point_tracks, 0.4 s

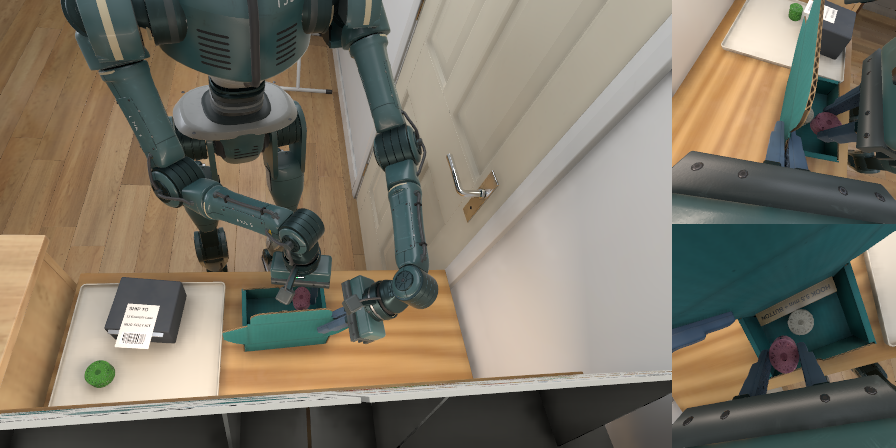R -72 152 822, -7 67 74, -100 -8 -2, 37. L -23 198 769, -75 44 50, -14 -84 52, 2. Base. Camera 875, 16 -54 -83
0: (300.7, 261.4, 0.733)
1: (314.2, 296.9, 0.822)
2: (286.9, 294.7, 0.822)
10: (372.3, 303.8, 0.709)
11: (322.7, 318.9, 0.775)
12: (324.2, 330.2, 0.763)
base: (0.000, 0.000, 0.000)

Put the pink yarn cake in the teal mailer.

0: (300.3, 262.1, 0.743)
1: (312.9, 297.0, 0.833)
2: (287.4, 295.0, 0.832)
10: (372.3, 303.8, 0.709)
11: (322.7, 319.6, 0.774)
12: (324.1, 329.6, 0.764)
